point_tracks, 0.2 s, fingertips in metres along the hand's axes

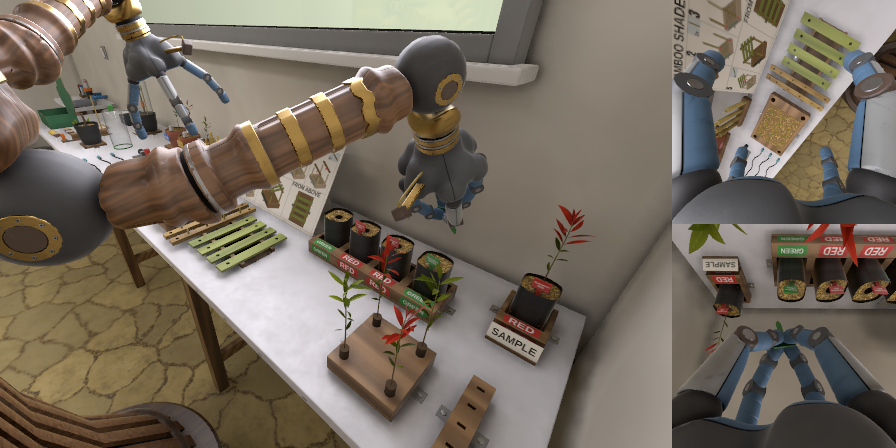R 204 -26 585, 35 51 79, -12 -81 58, 4, tips 0 -12 178, 11 -1 178, -1 11 178, -12 0 178. L -388 -279 803, 22 69 69, 50 53 -69, 195, tips 0 110 179, 110 0 179, 0 -110 179, -110 0 179. Base. Camera 561, 2 -85 -53
0: (439.5, 167.0, 0.490)
1: (447.2, 214.1, 0.578)
2: (443.2, 204.2, 0.591)
3 thumb: (0.000, -0.012, 0.178)
4 index: (0.011, -0.001, 0.178)
5 middle: (-0.001, 0.011, 0.178)
6 ring: (-0.012, 0.000, 0.178)
10: (154.0, 64.6, 0.720)
11: (190.5, 127.2, 0.729)
12: (176.4, 102.2, 0.877)
13 thumb: (0.000, 0.110, 0.179)
14 index: (0.110, 0.000, 0.179)
15 middle: (0.000, -0.110, 0.179)
16 ring: (-0.110, 0.000, 0.179)
base: (0.000, 0.000, 0.000)

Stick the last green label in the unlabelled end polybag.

0: (418.2, 159.1, 0.531)
1: (426.3, 204.6, 0.620)
2: (423.4, 196.9, 0.631)
3 thumb: (0.000, -0.001, 0.171)
4 index: (-0.004, 0.002, 0.169)
5 middle: (0.002, -0.005, 0.168)
6 ring: (0.003, -0.005, 0.169)
10: (154.0, 64.7, 0.720)
11: (190.5, 127.2, 0.729)
12: (176.5, 102.3, 0.877)
